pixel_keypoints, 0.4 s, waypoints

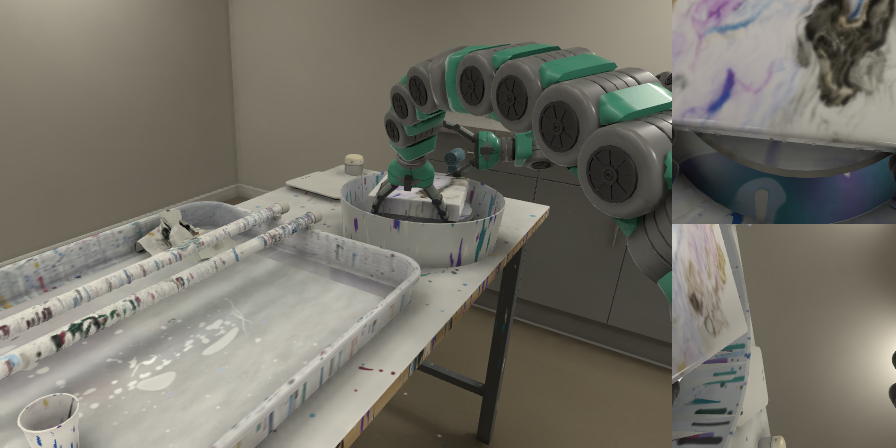R 257 -179 1280, -96 0 28, -5 -98 -18, 126, tips 0 -74 146, 12 74 147, -12 74 147. L 159 -31 1104, 8 64 76, 96 15 -23, 126, tips 0 74 146, 12 -74 147, -12 -74 147. Camera 489, 2 -93 -38

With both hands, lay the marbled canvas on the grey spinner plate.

R648397498599443492598356501t500495498i500500500m500500500 L576424510605487512543475508t500496501i500506502
